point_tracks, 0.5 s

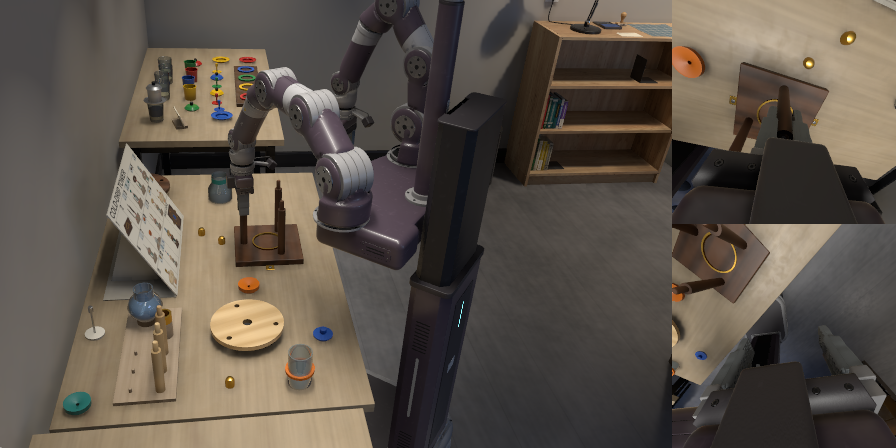R 13 -201 1886, -6 85 52, 46 -44 77, 94. L -273 -45 1891, -6 85 53, -27 -52 81, 21. Base. Camera 1103, 6 -85 -52
0: (341.9, 115.9, 1.823)
1: (330.4, 161.5, 1.842)
2: (347.9, 147.5, 1.930)
10: (241.6, 171.2, 1.828)
11: (241.2, 204.2, 1.907)
12: (243.4, 211.1, 1.874)
base: (0.000, 0.000, 0.000)

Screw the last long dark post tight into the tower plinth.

0: (341.9, 115.9, 1.823)
1: (330.4, 161.5, 1.842)
2: (348.0, 147.5, 1.930)
10: (242.0, 171.6, 1.829)
11: (245.3, 206.8, 1.898)
12: (239.7, 208.9, 1.886)
